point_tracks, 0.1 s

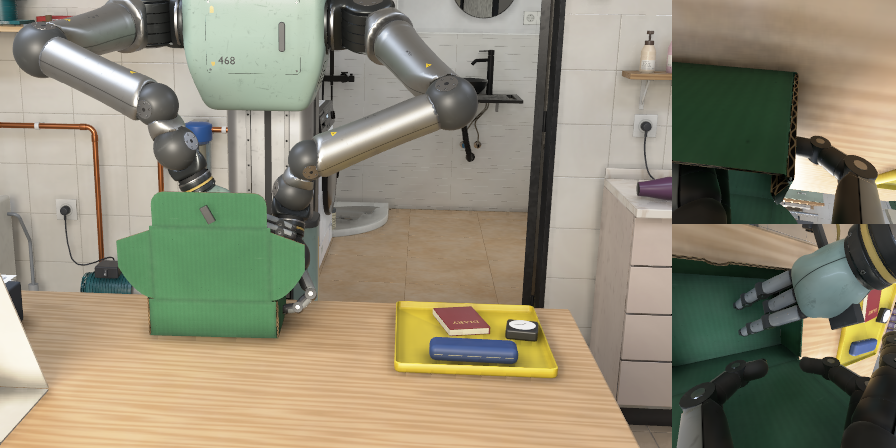R -165 69 1596, 46 85 25, 89 -45 -8, 32, tips 0 -26 129, 23 102 129, 0 24 130, -23 103 129. L -104 166 1651, -10 97 -21, 99 9 -5, 8, tips 0 14 126, 23 -86 141, 0 -12 128, -23 -85 141. Base. Camera 595, 1 -97 -25
0: (208.1, 203.7, 1.566)
1: (228.8, 268.5, 1.598)
2: (254.6, 255.3, 1.594)
3: (0.000, -0.026, 0.129)
4: (0.023, 0.102, 0.129)
5: (0.000, 0.024, 0.130)
6: (-0.023, 0.103, 0.129)
10: (285.2, 249.4, 1.677)
11: (285.4, 314.4, 1.650)
12: (270.3, 312.9, 1.652)
13: (0.000, 0.014, 0.126)
14: (0.023, -0.086, 0.141)
15: (0.000, -0.012, 0.128)
16: (-0.023, -0.085, 0.141)
base: (0.000, 0.000, 0.000)

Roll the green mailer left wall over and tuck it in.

0: (235.5, 208.4, 1.556)
1: (255.8, 273.6, 1.588)
2: (281.9, 260.1, 1.584)
10: (284.8, 251.2, 1.677)
11: (282.7, 316.0, 1.652)
12: (271.8, 314.9, 1.653)
13: (0.000, 0.003, 0.121)
14: (0.023, -0.083, 0.142)
15: (0.000, 0.007, 0.116)
16: (-0.023, -0.083, 0.142)
